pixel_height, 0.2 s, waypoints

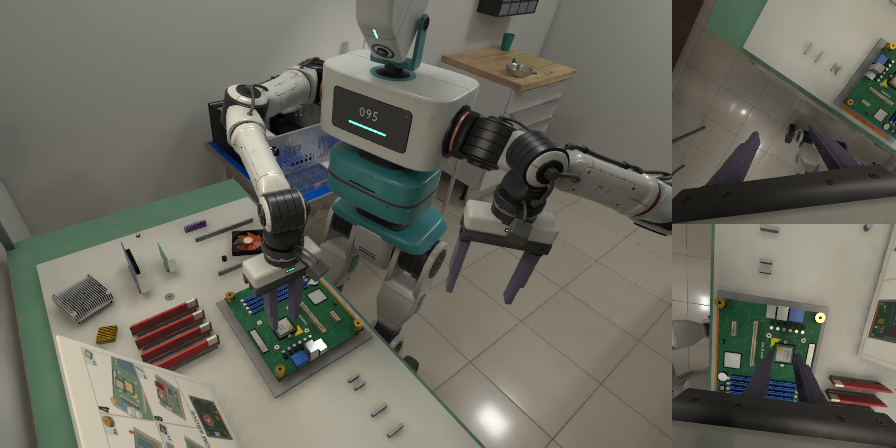R -58 626 483, -1 100 0, -80 -1 -60, 35. L 288 505 467, 0 100 0, -98 0 21, 90. Base. Camera 703, 4 63 78, 100 -7 0

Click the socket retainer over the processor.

R282310094500500500500 L478288199 B500500500
